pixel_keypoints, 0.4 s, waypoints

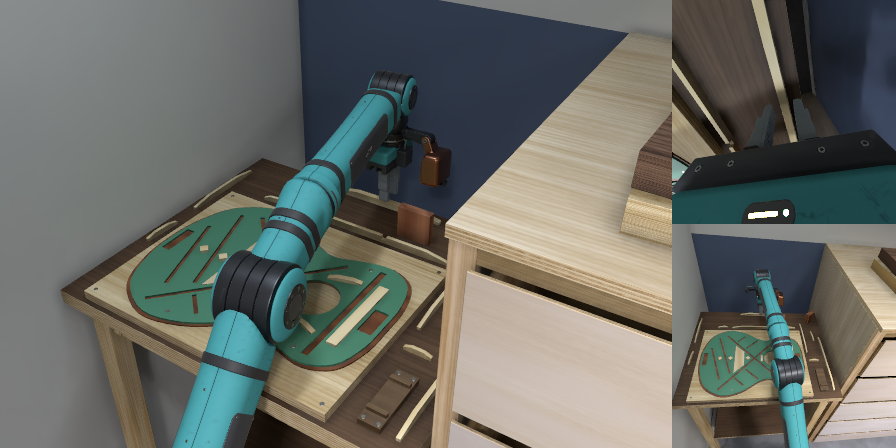R 112 -69 1546, 1 83 56, 56 -47 68, 27. Camera 822, -2 -83 -56

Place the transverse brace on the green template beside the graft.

R553387507546468506557454506
